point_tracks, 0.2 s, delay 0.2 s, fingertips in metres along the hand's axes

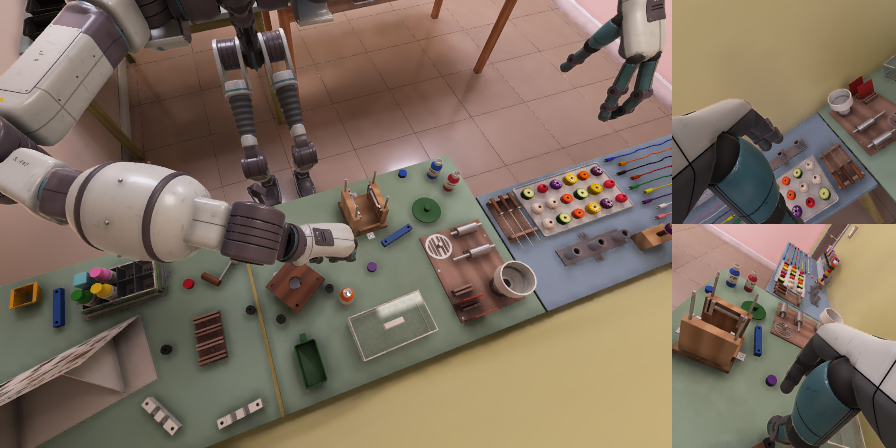R -12 71 665, 0 42 91, 99 -15 7, 18, tips 22 31 153, 23 85 155, 9 54 93. L 524 -283 622, 0 42 91, -27 -87 41, 119, tips 22 14 152, 30 -130 154, 6 -130 154. Base. Camera 767, 0 -42 -91
0: (328.8, 234.1, 0.556)
1: (321.2, 256.4, 0.664)
2: (338.3, 253.7, 0.667)
3 thumb: (0.022, 0.031, 0.153)
4 index: (0.023, 0.085, 0.155)
5 middle: (0.009, 0.054, 0.093)
10: (641.6, 27.7, 0.513)
11: (568.2, 64.3, 0.650)
12: (609.5, 110.5, 0.594)
13 thumb: (0.022, 0.014, 0.152)
14 index: (0.030, -0.130, 0.154)
15 middle: (0.006, -0.130, 0.154)
base: (0.000, 0.000, 0.000)

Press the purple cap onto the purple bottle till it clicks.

0: (374.0, 237.7, 0.599)
1: (360.2, 258.8, 0.706)
2: (375.8, 254.7, 0.711)
3 thumb: (0.022, 0.031, 0.154)
10: (641.8, 27.7, 0.513)
11: (568.3, 64.4, 0.650)
12: (609.6, 110.6, 0.594)
